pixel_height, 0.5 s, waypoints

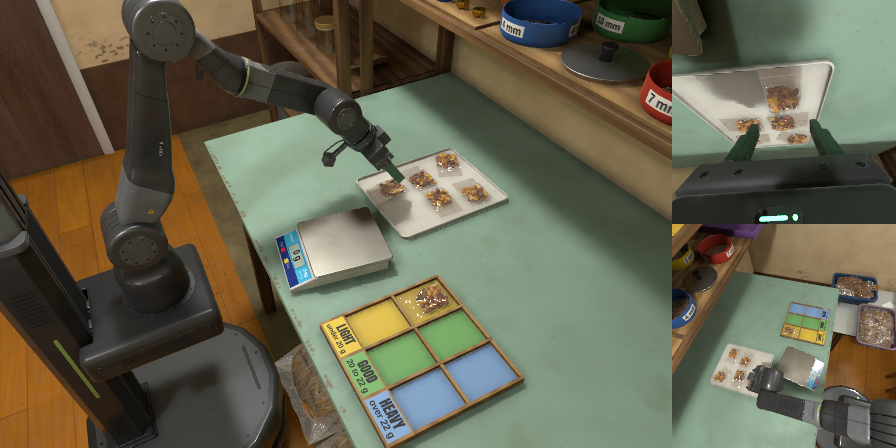R 91 707 943, 50 83 23, -42 0 91, 72. Base. Camera 781, -3 68 73, 100 5 0

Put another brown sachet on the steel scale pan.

R392182024500499500500 B500500500
